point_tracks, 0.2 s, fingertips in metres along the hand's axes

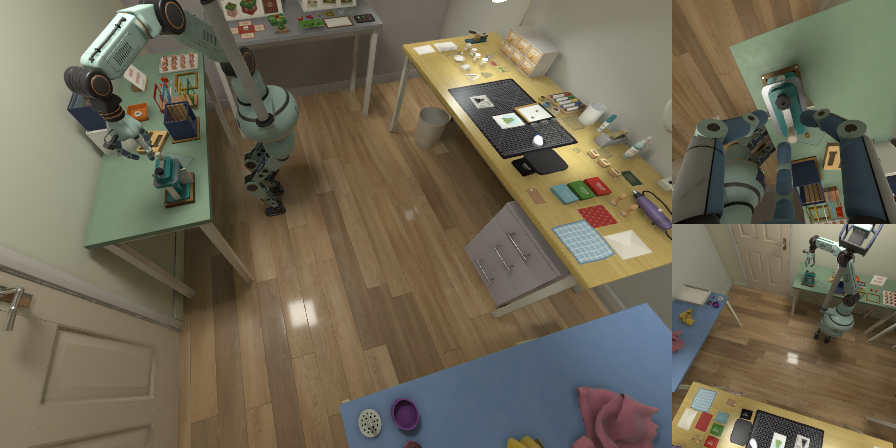R -662 -244 935, -1 52 85, -85 -45 27, 43, tips 0 -30 147, 25 15 147, -26 15 146. Base. Camera 1760, 1 -51 -86
0: (120.8, 123.4, 0.833)
1: (149.8, 155.9, 0.926)
2: (137.8, 148.9, 0.943)
3 thumb: (0.000, -0.030, 0.147)
4 index: (0.025, 0.015, 0.147)
5 middle: (-0.026, 0.015, 0.146)
base: (0.000, 0.000, 0.000)

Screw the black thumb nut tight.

0: (117.8, 119.6, 0.820)
1: (147.6, 152.9, 0.914)
2: (135.4, 145.8, 0.931)
5 middle: (-0.025, 0.015, 0.146)
